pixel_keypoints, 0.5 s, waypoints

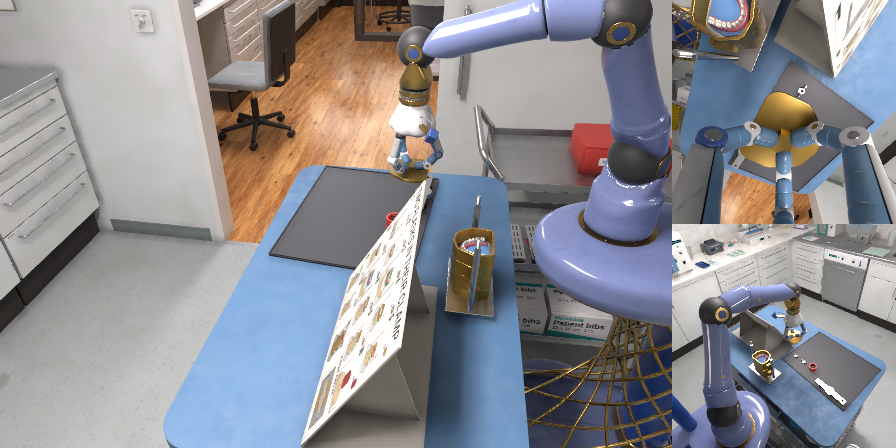R 154 -116 1114, 2 82 57, -97 -12 21, 15, tips 0 -16 131, 14 8 132, -13 7 132. Base. Camera 779, -4 -82 -57

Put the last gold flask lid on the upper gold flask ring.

R645368401643454409632452406t500513491i481489484m519489484 B500500500
